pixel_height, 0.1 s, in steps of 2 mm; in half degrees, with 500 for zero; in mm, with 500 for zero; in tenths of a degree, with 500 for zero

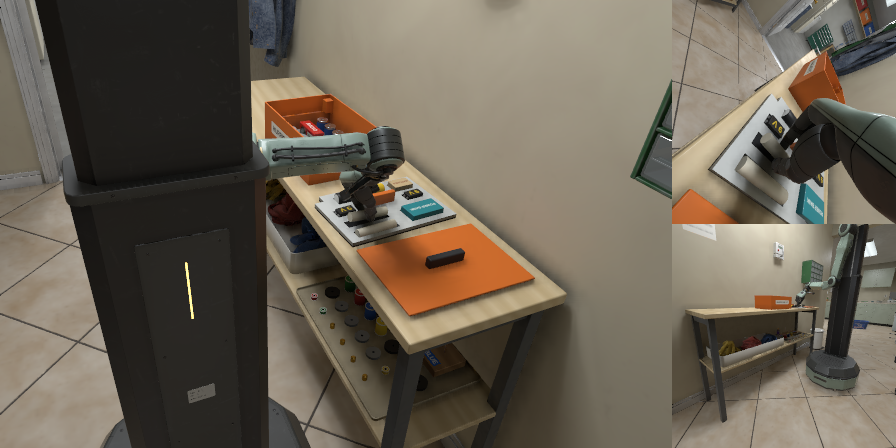R 109 635 1023, 30 94 17, -49 0 87, 6, tips 19 39 149, 21 74 150, 8 54 76, -13 51 68. Base. Camera 1471, 3 55 83, 100 -6 0

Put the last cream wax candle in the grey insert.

R365212416500500500494t501514496i502486496m500499501r500499500 B500500500
